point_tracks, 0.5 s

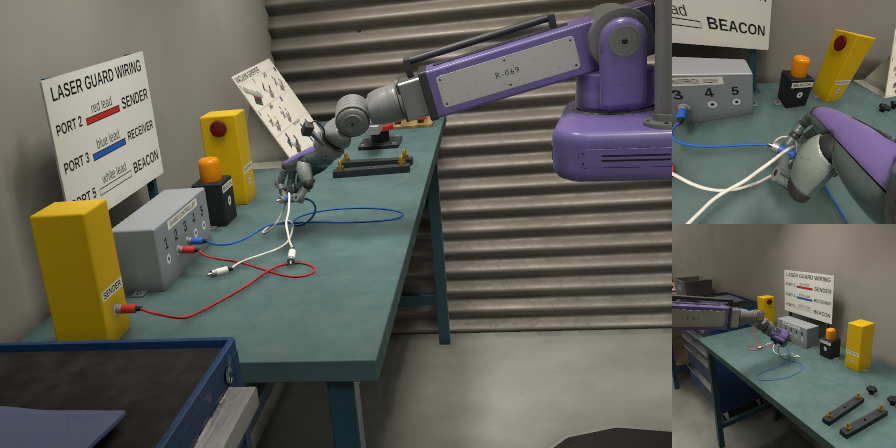R -99 -40 1726, -26 96 0, -61 -17 78, 0, tips 17 37 104, 19 60 104, 7 32 70, -8 28 65, -17 31 56. Base. Camera 527, -11 -95 -29
0: (302.2, 146.6, 1.725)
1: (289.5, 203.9, 1.718)
2: (284.0, 202.5, 1.734)
3: (0.017, 0.037, 0.104)
4: (0.019, 0.060, 0.104)
5: (0.007, 0.032, 0.070)
6: (-0.008, 0.028, 0.065)
7: (-0.017, 0.031, 0.056)
base: (0.000, 0.000, 0.000)

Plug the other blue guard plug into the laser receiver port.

0: (302.3, 133.9, 1.834)
1: (285.8, 186.8, 1.841)
2: (283.3, 184.9, 1.859)
3: (0.018, 0.048, 0.097)
4: (0.021, 0.050, 0.098)
6: (-0.008, 0.029, 0.064)
7: (-0.016, 0.031, 0.057)
